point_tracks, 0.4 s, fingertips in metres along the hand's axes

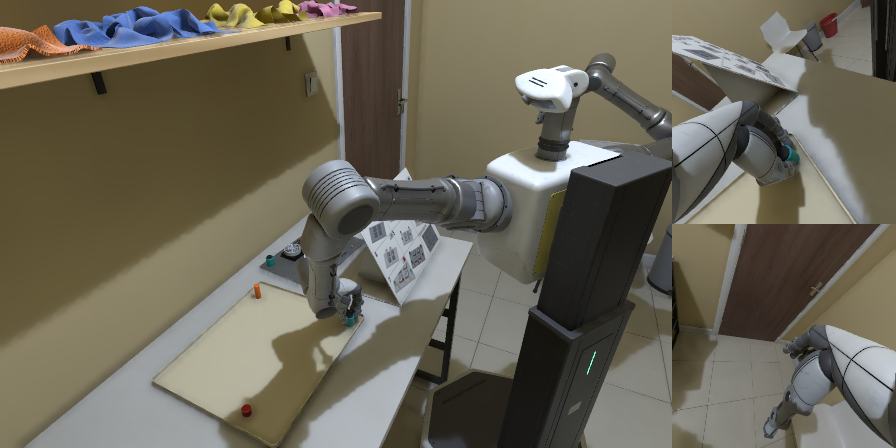R 802 -368 1503, 5 87 49, -46 -42 79, 104, tips 9 -10 133, 25 112 135, 7 113 135, -11 113 131. L 37 256 1131, 5 87 49, -60 42 -69, 20, tips 16 -32 134, 25 -68 135, 7 -69 135, -11 -45 61. Base. Camera 819, -5 -87 -49
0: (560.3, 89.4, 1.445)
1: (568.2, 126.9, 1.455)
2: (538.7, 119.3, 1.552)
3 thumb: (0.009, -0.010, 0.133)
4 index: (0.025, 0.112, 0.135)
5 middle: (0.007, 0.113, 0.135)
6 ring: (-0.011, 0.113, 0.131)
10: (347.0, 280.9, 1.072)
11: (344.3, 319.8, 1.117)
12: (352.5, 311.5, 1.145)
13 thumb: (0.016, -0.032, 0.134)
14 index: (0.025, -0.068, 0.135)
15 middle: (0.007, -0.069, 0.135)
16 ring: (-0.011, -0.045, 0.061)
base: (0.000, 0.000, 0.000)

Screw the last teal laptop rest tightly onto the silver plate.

0: (560.7, 89.4, 1.444)
1: (568.6, 126.9, 1.454)
2: (539.1, 119.3, 1.551)
10: (340.9, 260.5, 1.065)
11: (339.8, 298.9, 1.116)
12: (345.4, 294.1, 1.132)
13 thumb: (0.016, -0.042, 0.131)
14 index: (0.024, -0.063, 0.134)
15 middle: (0.007, -0.063, 0.133)
16 ring: (-0.011, -0.047, 0.060)
